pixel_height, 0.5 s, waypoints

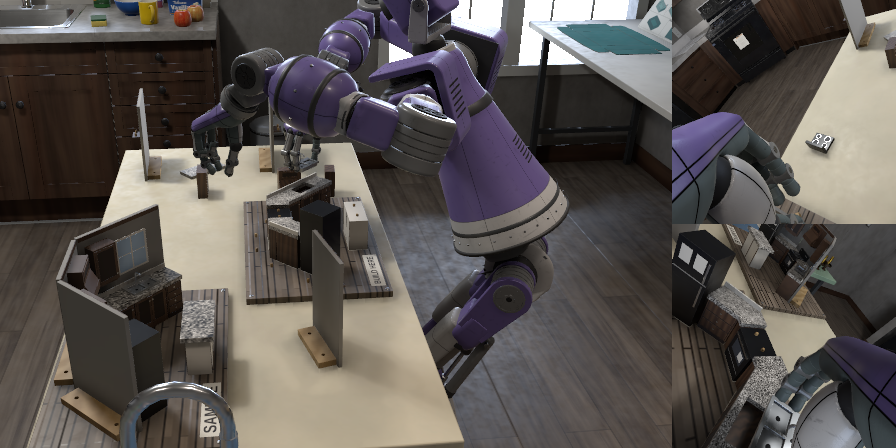R -69 682 1702, -3 100 1, -62 -1 -78, 56, tips 15 10 124, 24 81 125, 7 81 126, -10 40 57. L -202 545 1328, 1 100 0, 85 0 -52, 15, tips 15 -32 124, 24 -62 126, 7 -62 125, -10 -40 66. Base. Camera 831, 0 44 90, 100 -1 0

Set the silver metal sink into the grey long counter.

R302178117499498500485t501512499i500494500m500494499r500500500 L221166287500500500501t500500500i500500500m500501500r500500500 B500500500
